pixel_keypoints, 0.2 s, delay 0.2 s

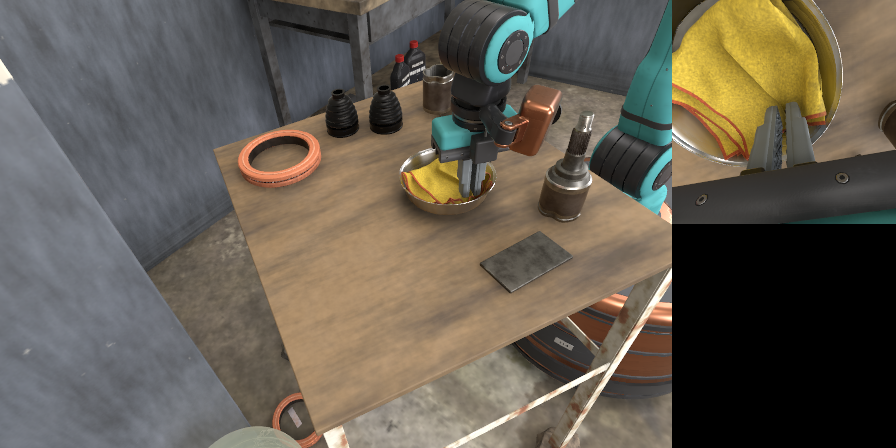R 207 -57 670, 14 71 69, 98 -19 0, 6. Camera 1297, -13 -71 -69

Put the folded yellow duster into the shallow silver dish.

R638340497622445497642439497
